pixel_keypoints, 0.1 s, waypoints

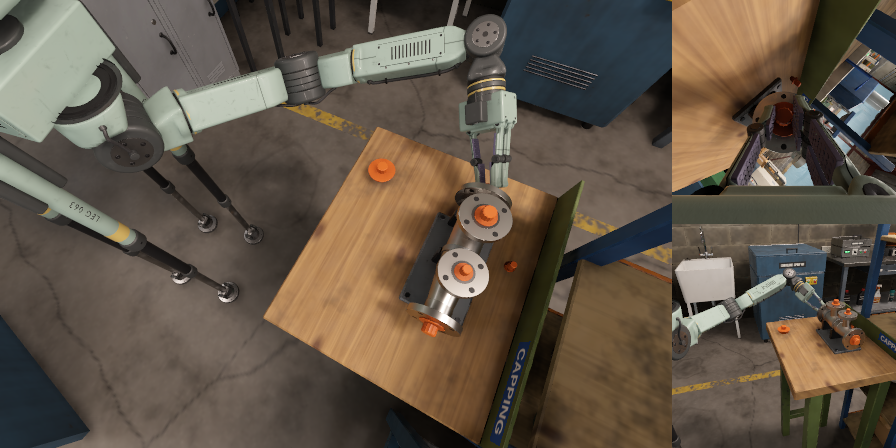R 288 -85 596, 8 99 9, 58 3 -81, 22. Camera 610, -5 -38 -92

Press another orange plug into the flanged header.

R648337497643436491658433505
